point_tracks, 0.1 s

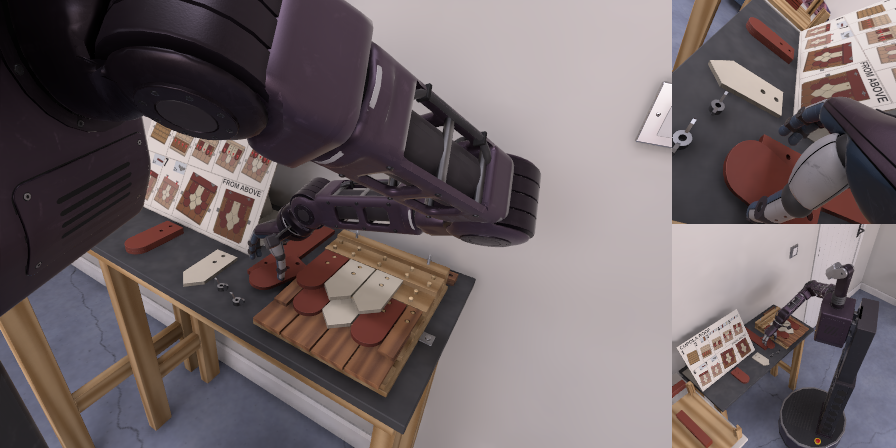R -129 75 714, -13 84 53, -70 -46 55, 66, tips 13 0 104, 20 79 106, 5 78 106, -9 34 55, -18 33 50. Base. Camera 475, 6 -86 -50
0: (269.4, 208.3, 0.650)
1: (281.0, 274.6, 0.690)
2: (253.9, 251.1, 0.738)
3: (0.013, 0.000, 0.104)
4: (0.020, 0.079, 0.106)
5: (0.005, 0.078, 0.106)
6: (-0.009, 0.034, 0.055)
7: (-0.018, 0.033, 0.050)
base: (0.000, 0.000, 0.000)

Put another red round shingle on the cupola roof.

0: (272.9, 211.8, 0.648)
1: (277.7, 274.8, 0.695)
2: (258.1, 254.3, 0.733)
3: (0.013, 0.018, 0.104)
4: (0.019, 0.071, 0.107)
5: (0.005, 0.068, 0.105)
6: (-0.009, 0.034, 0.054)
7: (-0.017, 0.033, 0.050)
